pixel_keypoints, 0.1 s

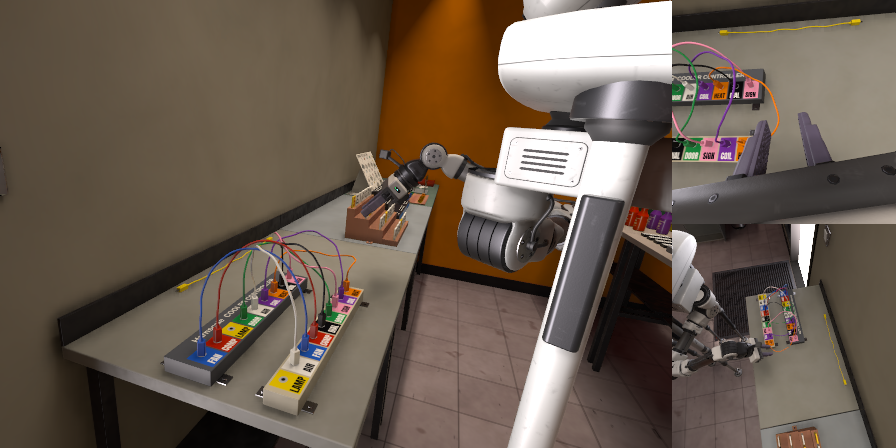R 84 -39 973, -73 60 31, 15 -31 94, 32. Base. Camera 449, 8 -96 -27

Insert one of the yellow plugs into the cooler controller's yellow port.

R564436500 B520465520
